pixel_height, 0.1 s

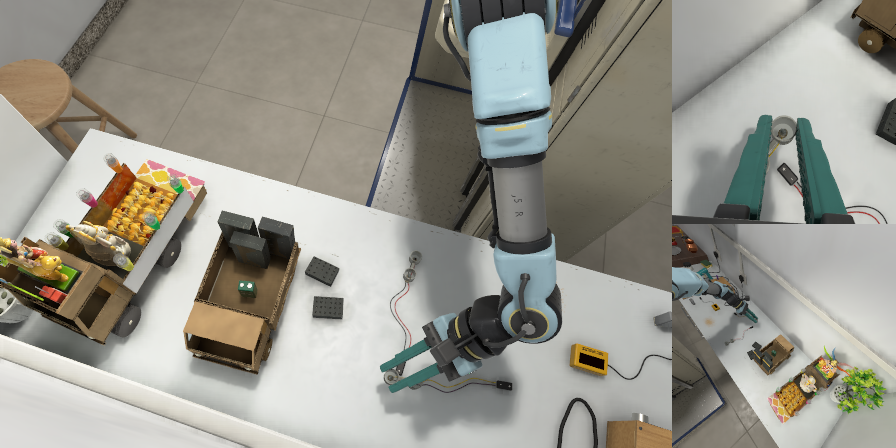R 94 731 76, -62 74 -26, -39 0 92, 21. Camera 816, 1 91 42, 100 -1 0

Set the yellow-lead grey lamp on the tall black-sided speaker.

R394368138501496501494
